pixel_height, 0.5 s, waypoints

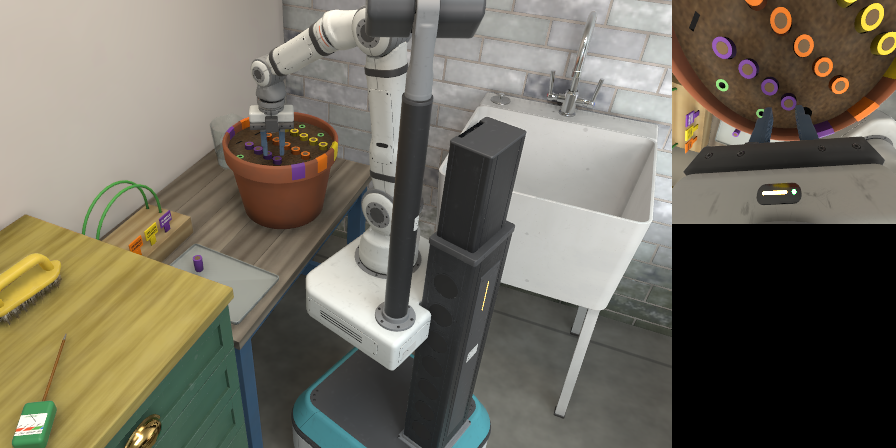R -157 792 1356, -1 100 0, 100 1 7, 32. Base. Camera 1046, 1 61 79, 100 -1 0

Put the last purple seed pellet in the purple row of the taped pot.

R238161263500500500506 B500500501
